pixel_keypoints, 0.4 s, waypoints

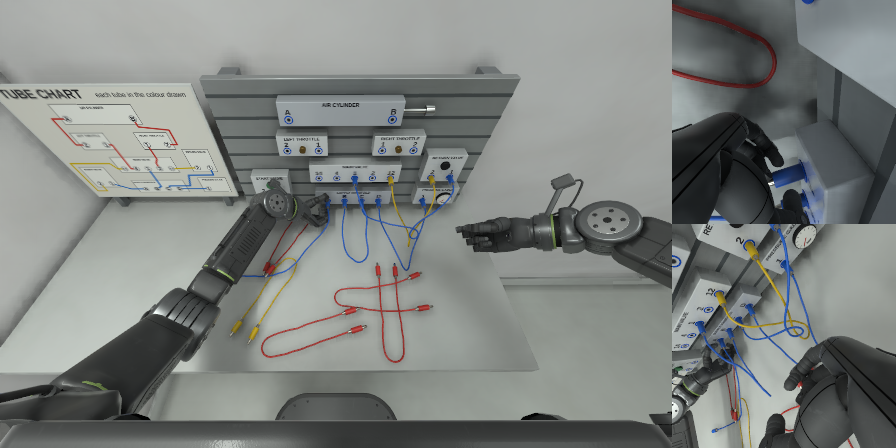R 239 10 495, -100 4 8, 8 9 99, 15, tips 14 21 90, 14 59 92, 5 37 62, -8 34 55, -18 33 50. L -17 -59 746, 84 -40 35, -1 -67 -74, 14, tips 14 -21 90, 14 -58 91, 5 -37 62, -8 -34 56, -18 -33 51. Base. Head 0 52. Camera 613, 0 -62 -78

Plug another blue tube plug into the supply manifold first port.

R686503500624505500618507500i499501500m500500500r500500500l500500500 L443509466483476459483492471t500500500i500500500m500500500r500500500l500500500 B500500500 E500499
